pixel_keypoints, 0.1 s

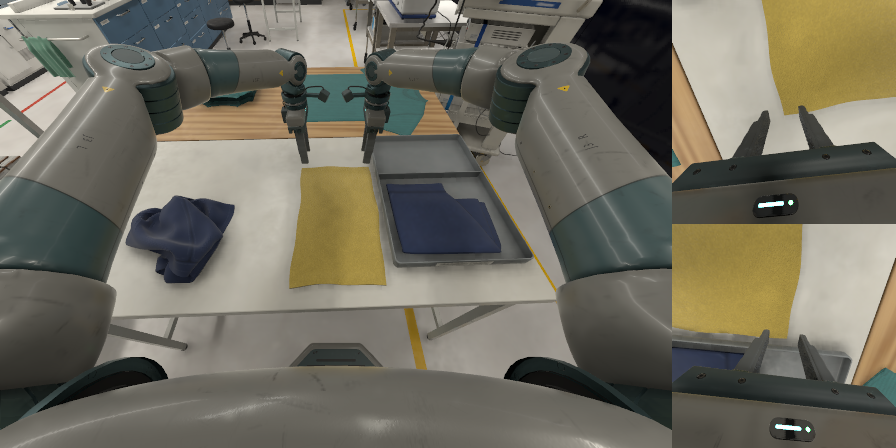R 103 -242 772, -5 57 82, 0 -82 57, 54. L -105 -242 771, 5 58 82, 0 82 -58, 54. Base. Head 0 54. Camera 1384, 0 -58 -82

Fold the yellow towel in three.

R534354512529410515528393506 L463354512468413511470391510 B500500500
